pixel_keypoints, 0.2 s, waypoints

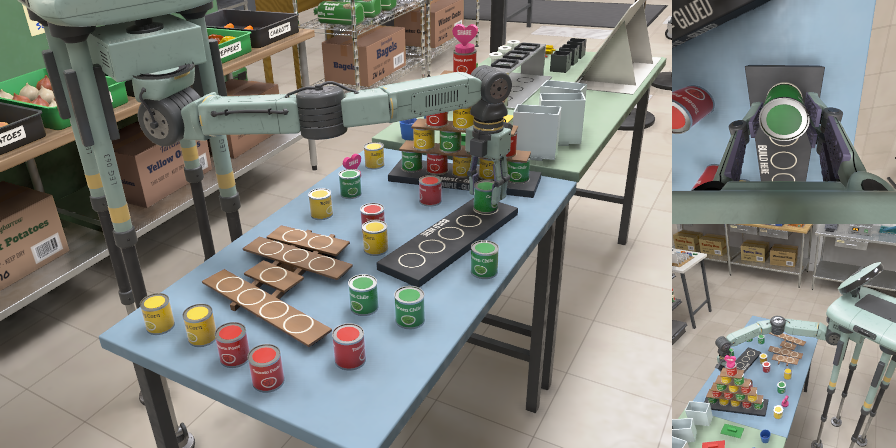R 339 -76 1533, 8 87 48, 72 28 -63, 52. Base. Camera 769, -8 -87 -48

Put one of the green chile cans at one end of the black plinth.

R650375501637444499660454503 B499500500
